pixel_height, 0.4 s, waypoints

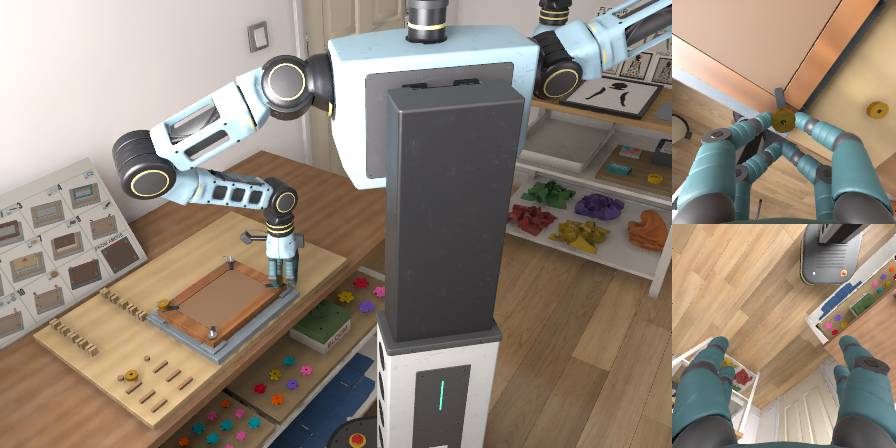R 463 480 1301, 0 100 0, -99 0 -14, 112, tips 19 -66 131, 19 66 131, -19 66 131, -19 -66 131. L -148 830 1040, 0 100 0, 9 0 100, 17, tips 19 16 130, 19 -17 130, -19 -7 130, -19 4 130. Base. Camera 904, -2 55 83, 100 4 0

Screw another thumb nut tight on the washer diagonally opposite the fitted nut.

R542081425t500500500i500500500m500500500r500500500 L283281074500577500485t500484494i500523489m500521488r500479486 B500500500
